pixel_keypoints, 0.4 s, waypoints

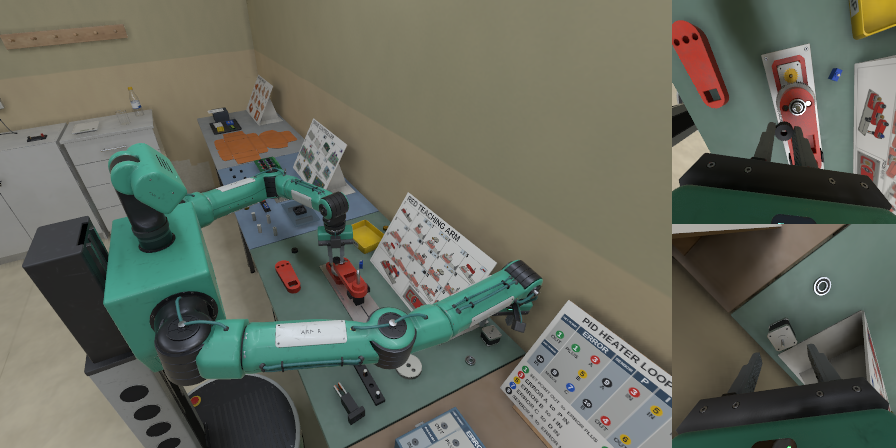R 451 275 1005, 4 69 73, -100 4 1, 67. L 1 114 1193, 4 82 58, 100 -5 1, 25. Base. Camera 1713, -4 -81 -58

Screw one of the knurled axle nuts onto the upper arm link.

R671609500672642500642645499 L503501524507543524501544523 B500500500
